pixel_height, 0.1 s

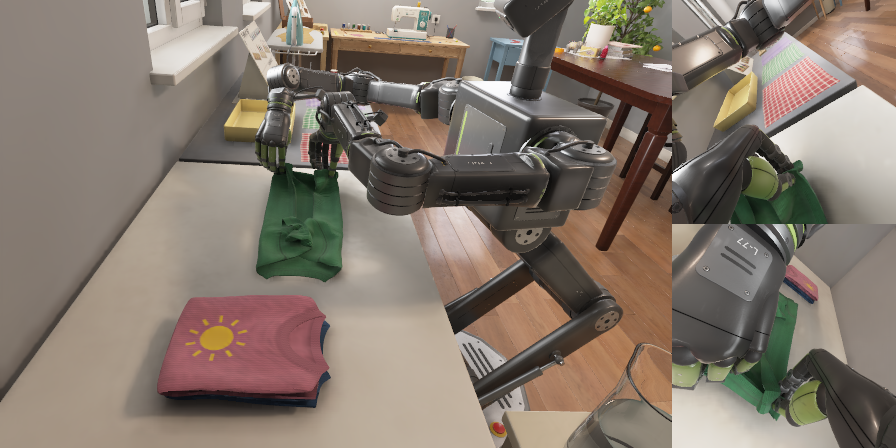R -110 442 983, 0 100 4, -11 3 -99, 1, tips 15 33 125, 21 49 125, 4 50 126, -13 47 122, -28 49 110. L 19 441 989, 0 100 3, 18 3 -98, 1, tips 14 -36 125, 20 -52 126, 4 -52 126, -13 -48 123, -28 -49 110. Base. Camera 495, 4 52 85, 100 -7 0

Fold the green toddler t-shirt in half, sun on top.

R279161072502499500499t504533486i498483492m501490495r501500500l500500500 L331164073502500500499t505467485i499520491m501509495r500501500l500500500 B500500500
